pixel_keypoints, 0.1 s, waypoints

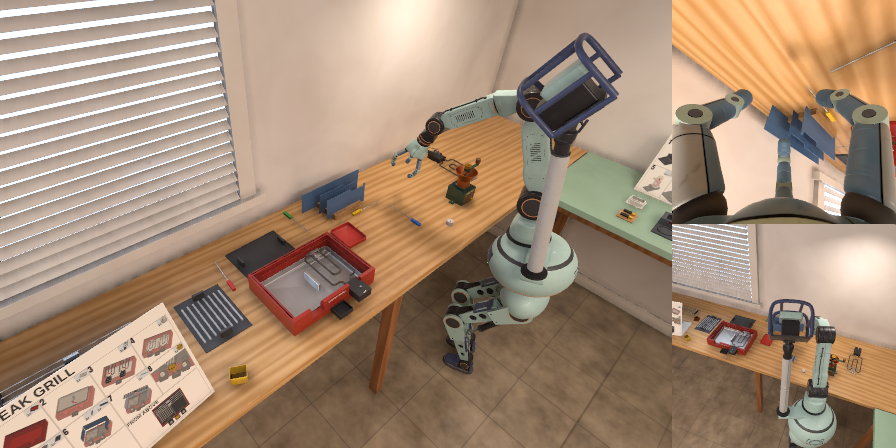R 294 -250 1771, -39 55 74, -46 57 -68, 80, tips 0 -48 146, 42 24 147, -41 24 147. Base. Camera 1103, 4 -77 -64

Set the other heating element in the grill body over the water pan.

R581384500571404502562422497t500500500i500500500m500500500 B486460461
